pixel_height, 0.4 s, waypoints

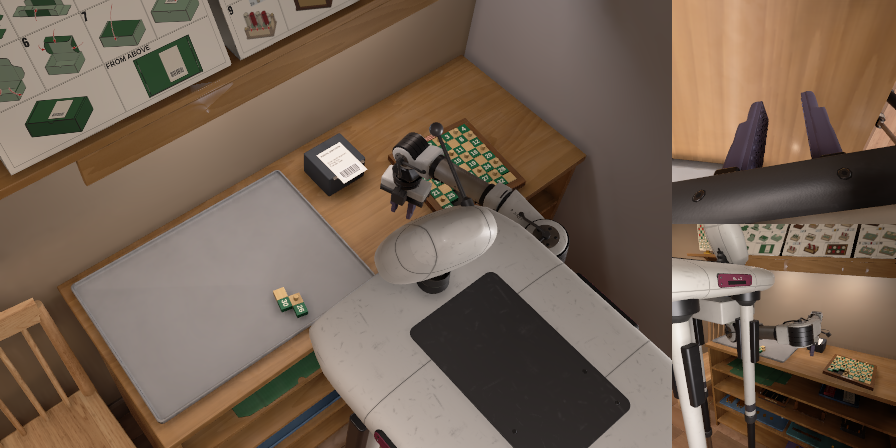R 202 1518 1105, 1 100 0, 86 -1 -51, 31. Base. Camera 1593, 2 82 57, 100 -3 0

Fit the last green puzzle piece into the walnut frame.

R353240075499449500500
